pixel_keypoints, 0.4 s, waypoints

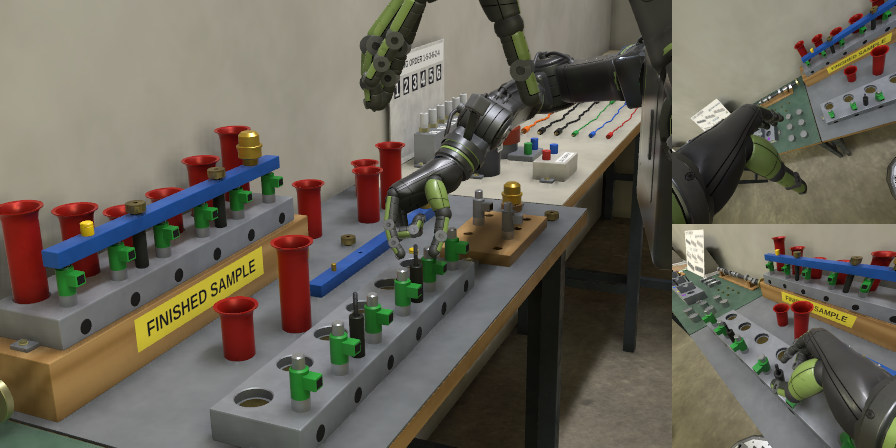R 108 33 1218, 0 92 -38, -100 3 6, 17, tips 15 24 124, 15 69 126, 6 44 74, -10 40 66, -22 40 58. L 93 -105 719, 4 95 31, 97 3 -24, 96, tips 15 12 123, 21 -106 124, 4 -106 125, -13 -107 122, -28 -104 102. Base. Camera 519, -4 -95 -30

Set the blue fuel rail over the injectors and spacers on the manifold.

R577394497592513497567514497t500500500i500500500m500500500r500500500l501500501 L616103500 B500500500
